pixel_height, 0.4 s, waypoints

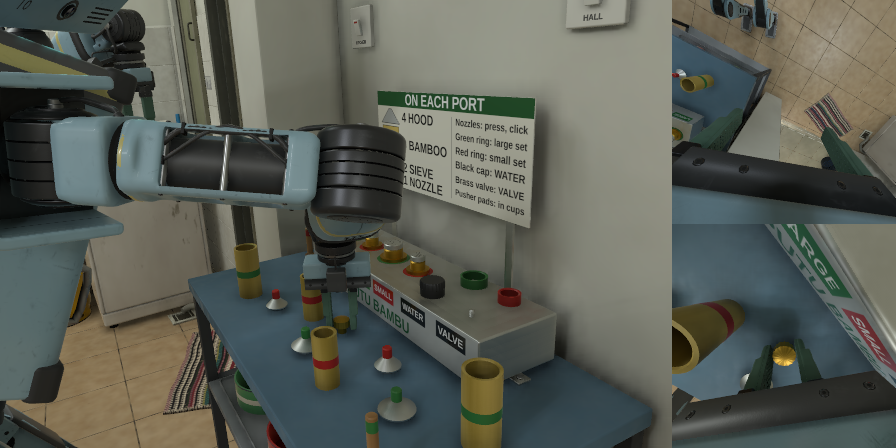R -20 444 830, 1 100 0, 100 -1 -5, 30. L -450 117 1199, 0 100 1, -66 -1 75, 110. Base. Camera 463, -2 30 95, 100 7 0

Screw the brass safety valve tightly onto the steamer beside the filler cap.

R340316029500500500470 L139124346 B500500500
